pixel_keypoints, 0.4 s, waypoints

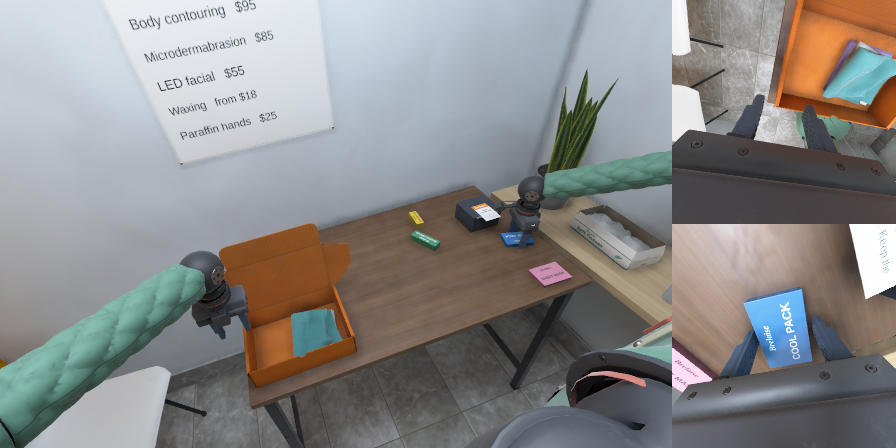R 652 48 1144, 11 76 64, 0 -64 77, 70. L -247 256 775, 12 76 64, 95 -28 15, 50. Base. Camera 856, -12 -76 -64

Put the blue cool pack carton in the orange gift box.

R688479500683530504674508497 L381610500412648500384662500 B500500500
